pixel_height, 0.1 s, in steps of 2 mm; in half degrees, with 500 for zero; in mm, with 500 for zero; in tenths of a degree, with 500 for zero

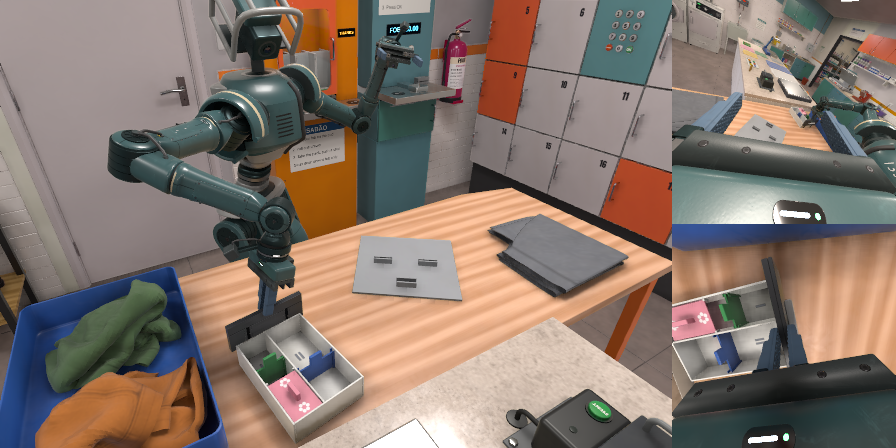R -162 580 650, -20 97 -16, -61 1 79, 12. L 204 199 1360, 11 7 -99, -97 -21 -12, 110. Base. Camera 1536, -1 50 86, 100 2 0

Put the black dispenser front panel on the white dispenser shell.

R265307476500500500488 L401059668 B500500500
